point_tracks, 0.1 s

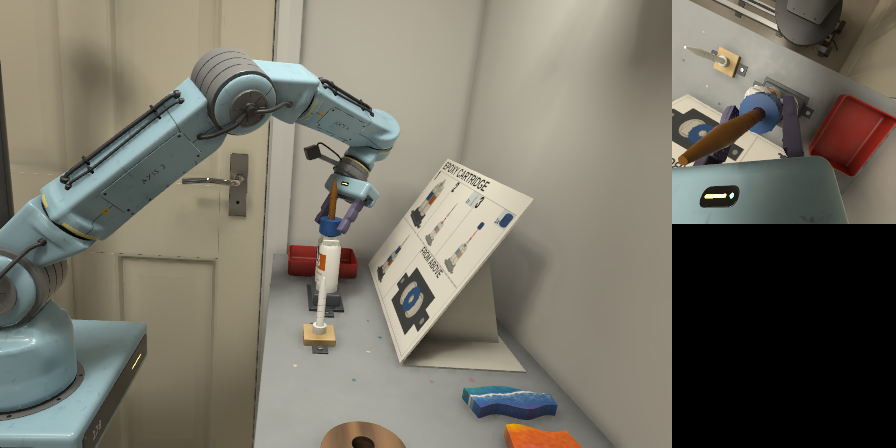R -24 -10 867, -51 84 -18, -66 -25 71, 52. Camera 1222, 9 -96 -26
0: (354.7, 164.8, 0.888)
1: (335.0, 222.3, 0.841)
2: (310.2, 212.9, 0.892)

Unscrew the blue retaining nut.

0: (367.3, 167.6, 0.869)
1: (333.1, 222.8, 0.838)
2: (320.9, 212.4, 0.903)
